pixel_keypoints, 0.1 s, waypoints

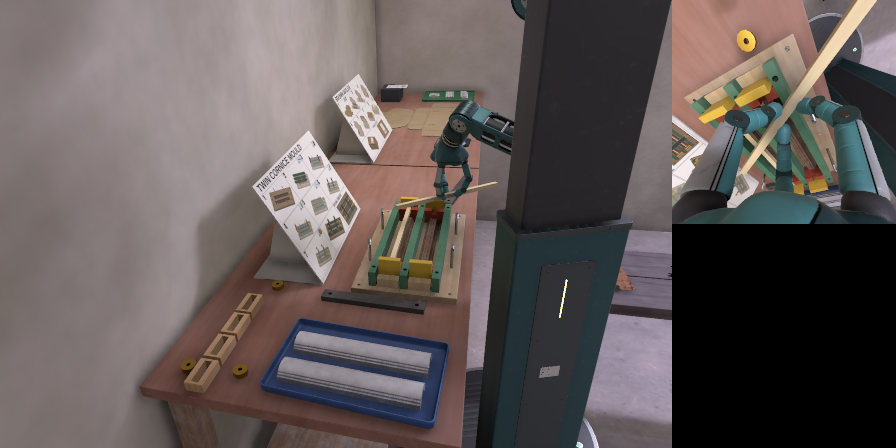R 315 -90 1341, 8 88 47, 31 43 -85, 23, tips 0 -11 153, 21 12 152, -21 12 152. Base. Camera 701, -8 -88 -47

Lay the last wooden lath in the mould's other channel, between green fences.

R606398474601457469609461480t500517491i492495496m509495497 B500500500
